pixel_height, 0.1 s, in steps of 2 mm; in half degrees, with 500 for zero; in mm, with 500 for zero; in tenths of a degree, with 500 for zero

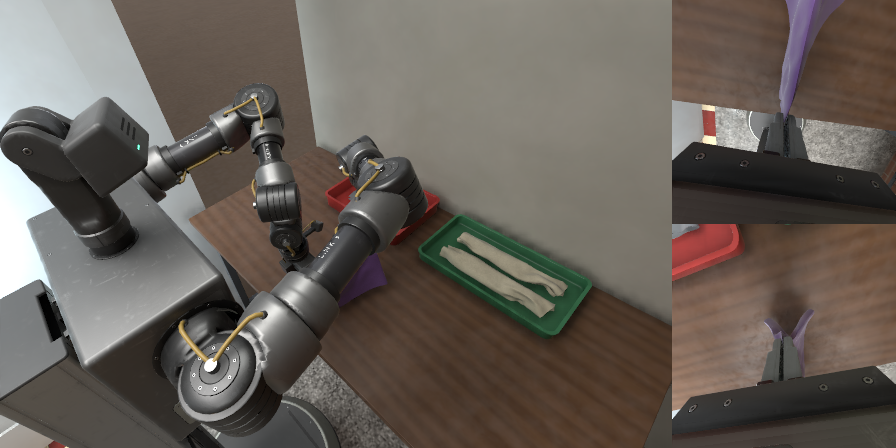R 30 740 714, 0 100 0, 63 0 -78, 2. L -141 739 576, 8 99 7, 63 0 -78, 4. Base. Camera 1755, -6 68 73, 100 9 0

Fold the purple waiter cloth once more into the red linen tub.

R369235517500512500498 L302271517500512500496 B500500500
